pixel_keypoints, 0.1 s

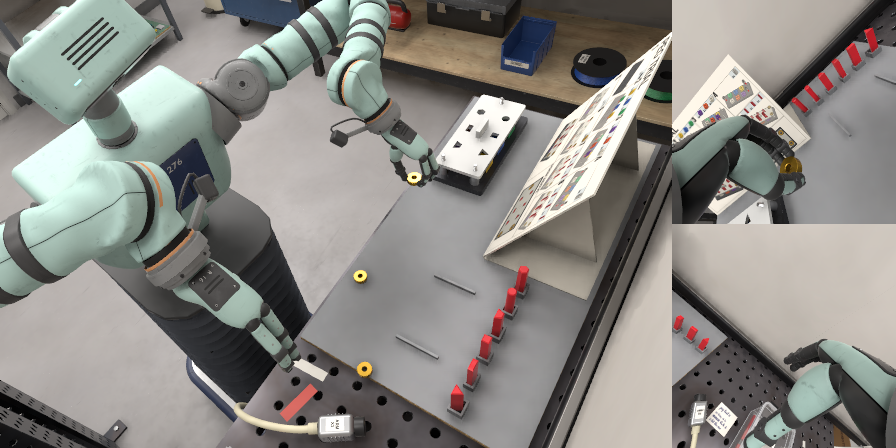R -85 120 568, 17 61 77, 75 43 -51, 81, tips 13 -10 103, 18 89 104, 3 89 105. L 138 -82 916, 17 61 77, -87 -28 41, 19, tips 14 -24 104, 18 -54 105, 4 -56 105. Base. Camera 866, -18 -61 -78

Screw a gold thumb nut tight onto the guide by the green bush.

R386574500 L589332536585407527598408538t500486495i500508497m500506498 B500500500
